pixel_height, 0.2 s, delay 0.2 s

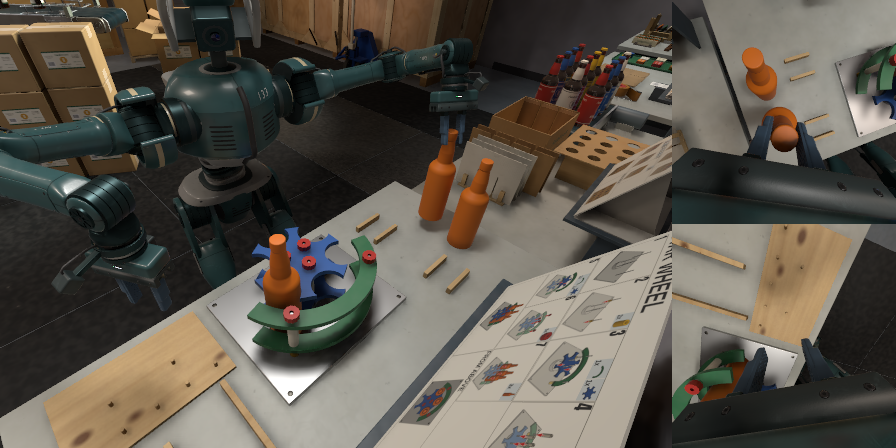R -305 509 379, -1 100 1, -97 -1 24, 48. L 320 431 852, 8 93 -36, -97 0 -23, 31. Base. Camera 724, 2 65 76, 100 -3 0

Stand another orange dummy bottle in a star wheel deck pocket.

R148298214500500500500 L440133337499505499470
